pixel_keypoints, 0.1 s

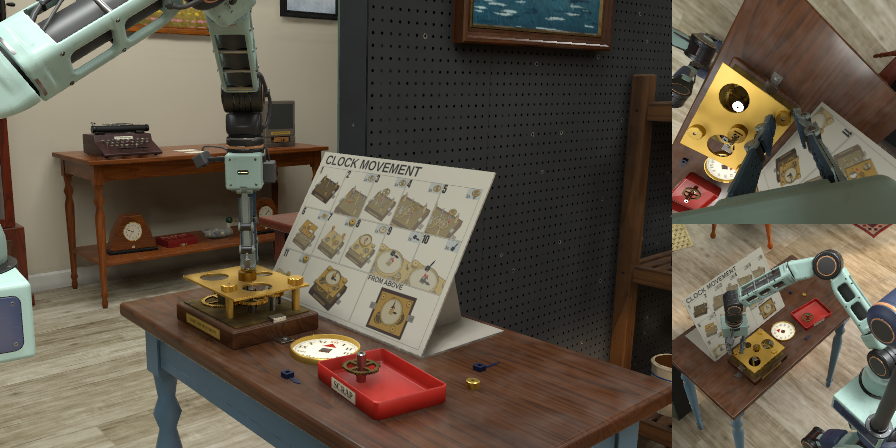R -153 53 1261, 1 98 21, -1 -21 98, 33. Base. Camera 395, 1 -98 -19

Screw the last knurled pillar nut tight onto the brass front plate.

R412443499418549502408539497 B500500500
